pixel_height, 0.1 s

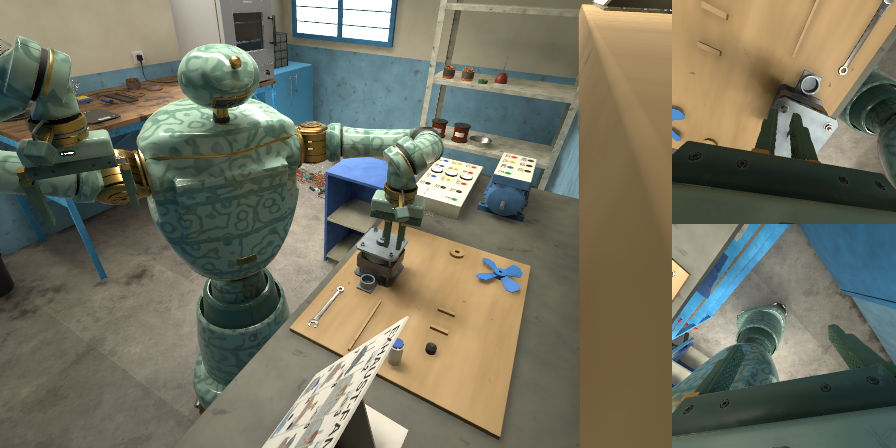R -392 317 497, 0 100 0, -86 0 -51, 110. L 149 490 657, 1 100 0, -94 1 33, 17. Base. Camera 633, 2 56 83, 100 -3 0

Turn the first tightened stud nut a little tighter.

R092208316 L392245133499494501500 B500500500
